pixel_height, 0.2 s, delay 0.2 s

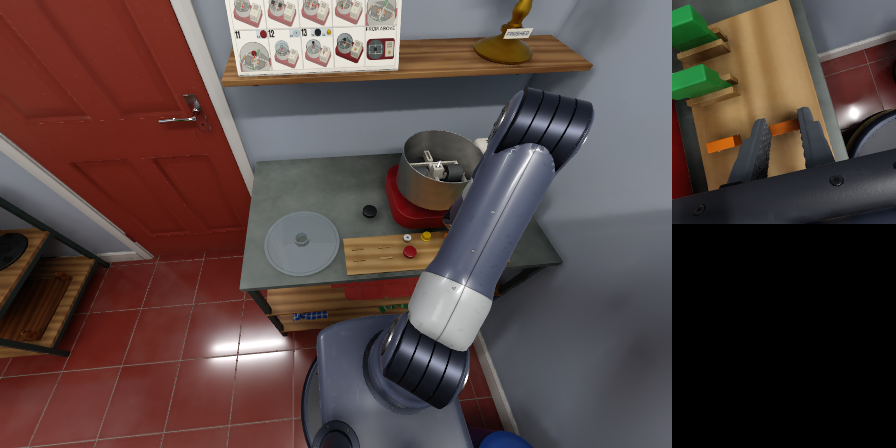R 435 733 405, 50 86 4, 8 0 -100, 28. Base. Camera 773, 0 82 57, 100 0 0

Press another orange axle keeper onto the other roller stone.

R470248046500500500488
